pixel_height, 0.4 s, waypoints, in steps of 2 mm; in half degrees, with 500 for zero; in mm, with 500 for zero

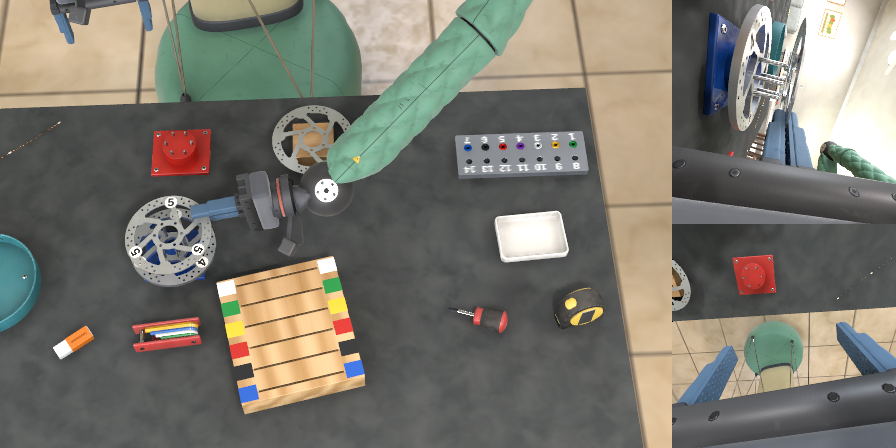R -389 1308 1057, 0 100 0, -98 0 -18, 110. L -265 1510 841, -98 7 -16, -7 -100 -1, 2. Camera 2391, -3 88 48, 100 3 0

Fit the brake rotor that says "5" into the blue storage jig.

R107026542 L199214438500500500499
